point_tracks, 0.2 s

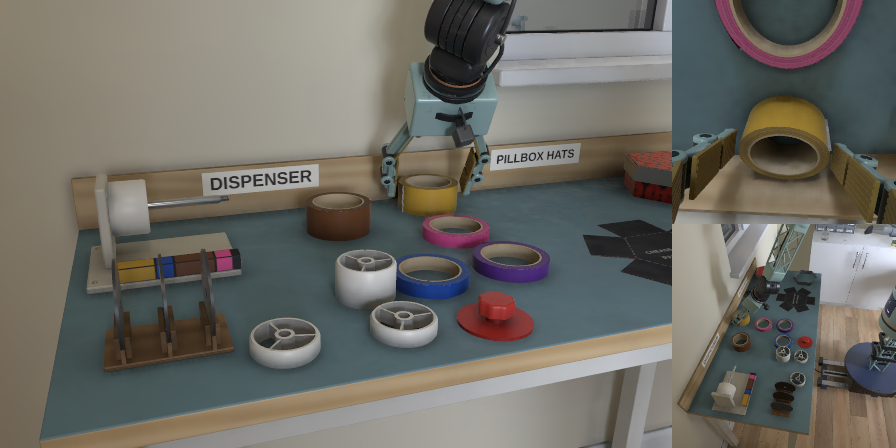R 161 -71 1097, -3 56 83, -100 3 -5, 118. Camera 350, 0 -94 -34
0: (439.0, 135.4, 0.997)
1: (466.9, 181.0, 1.100)
2: (388.4, 182.7, 1.094)

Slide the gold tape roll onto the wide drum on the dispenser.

0: (438.9, 142.3, 1.002)
1: (466.2, 186.8, 1.105)
2: (388.1, 188.4, 1.098)
